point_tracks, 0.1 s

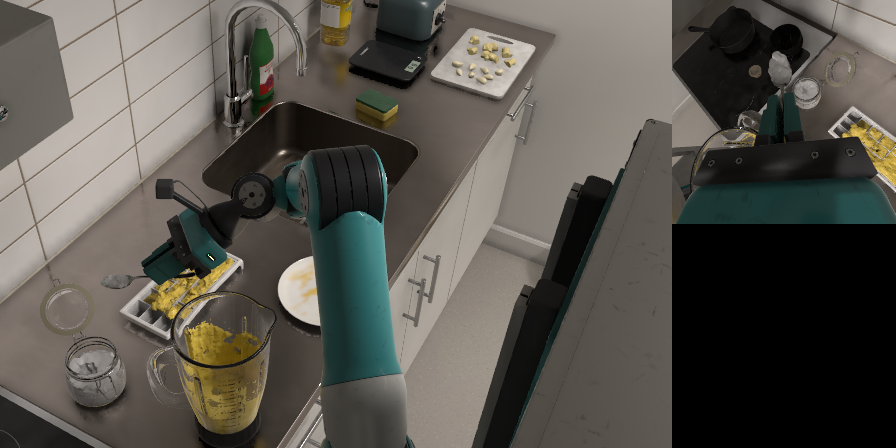R -269 68 1179, -82 57 7, -36 -61 70, 6. Camera 1148, 5 -74 -67
0: (219.9, 222.8, 1.170)
1: (157.1, 274.3, 1.170)
2: (153.6, 263.2, 1.188)

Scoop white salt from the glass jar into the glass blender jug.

0: (243.4, 224.7, 1.162)
1: (180.3, 275.8, 1.165)
2: (177.3, 267.0, 1.179)
